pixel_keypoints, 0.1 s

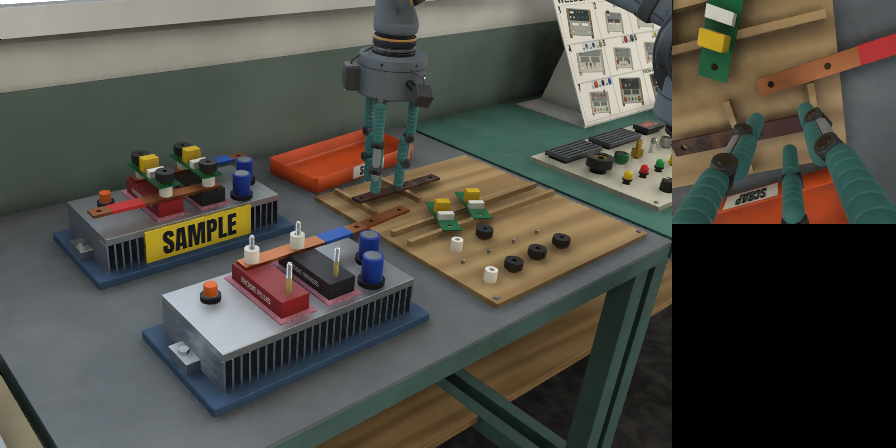R 71 -73 1133, -6 90 44, -36 39 -85, 42. Camera 494, 6 -89 -45

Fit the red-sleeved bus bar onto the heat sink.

R543318467543421470531442468
